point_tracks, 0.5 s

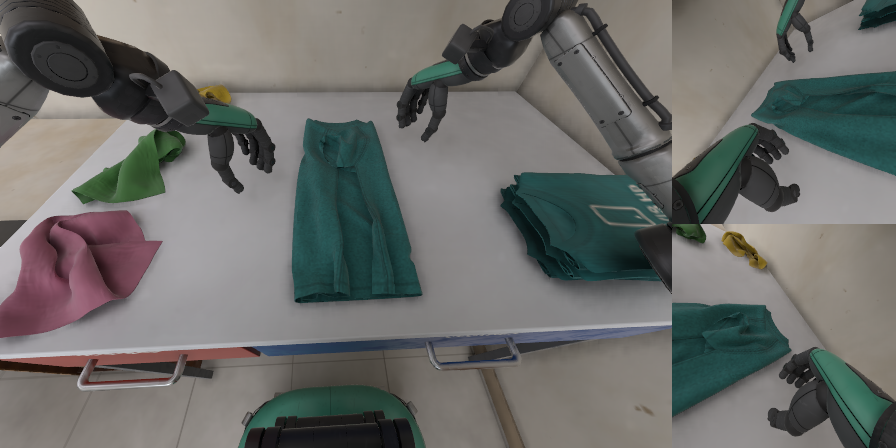R 162 -198 460, -2 59 80, -54 -68 49, 45, tips 15 17 124, 21 76 125, 4 77 125, -12 77 122, -28 80 110. L -139 -81 369, 0 61 79, -54 67 -52, 45, tips 14 -17 125, 21 -77 125, 4 -77 125, -12 -77 122, -28 -80 109. Base. Head -3 36. Camera 1140, 2 -60 -80
0: (436.1, 57.3, 0.364)
1: (425.6, 134.4, 0.444)
2: (403.1, 119.6, 0.476)
3: (0.015, 0.017, 0.124)
4: (0.021, 0.076, 0.125)
5: (0.004, 0.077, 0.125)
6: (-0.012, 0.077, 0.122)
7: (-0.028, 0.080, 0.110)
10: (221.6, 96.7, 0.273)
11: (235.6, 185.2, 0.352)
12: (264.3, 163.4, 0.385)
13: (0.014, -0.017, 0.125)
14: (0.021, -0.077, 0.125)
15: (0.004, -0.077, 0.125)
16: (-0.012, -0.077, 0.122)
17: (-0.028, -0.080, 0.109)
base: (0.000, 0.000, 0.000)
head: (-0.052, 0.621)

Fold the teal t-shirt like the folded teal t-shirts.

0: (421.4, 46.9, 0.377)
1: (414.0, 123.5, 0.458)
2: (392.5, 110.2, 0.489)
4: (0.021, 0.077, 0.125)
7: (-0.028, 0.079, 0.110)
10: (255.8, 62.6, 0.320)
11: (261.5, 147.4, 0.399)
12: (285.0, 131.0, 0.432)
13: (0.015, -0.018, 0.125)
14: (0.021, -0.076, 0.125)
16: (-0.012, -0.076, 0.122)
17: (-0.028, -0.079, 0.109)
